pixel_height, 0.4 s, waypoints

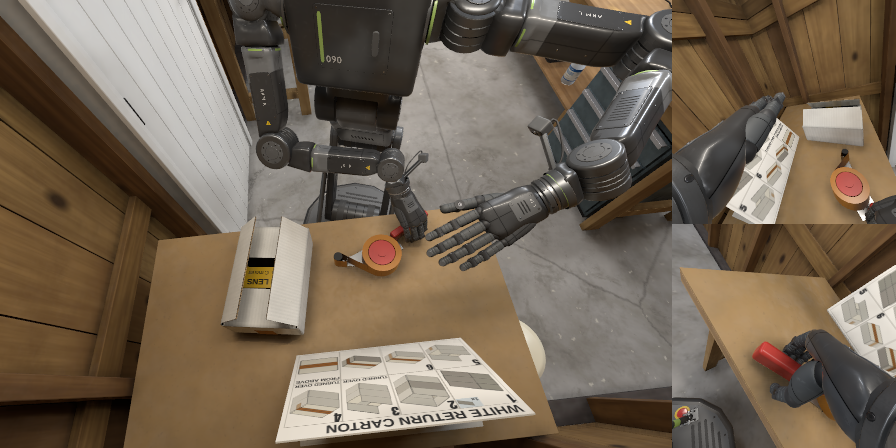R 182 860 429, 0 100 0, 57 0 -82, 41, tips 15 20 124, 21 76 125, 4 77 125, -12 79 122, -27 82 109. L 197 533 259, -49 87 7, 75 37 55, 30, tips 56 -104 75, 27 -143 97, 4 -153 102, -18 -145 97, -40 -123 85. Base. Camera 874, -4 89 45, 100 4 0

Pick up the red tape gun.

R409225014500500500495t500501500i500495500m500494500r500493500l500493500 L455227341500500500499t500500500i500500500m500501500r500500500l500500500 B500500500
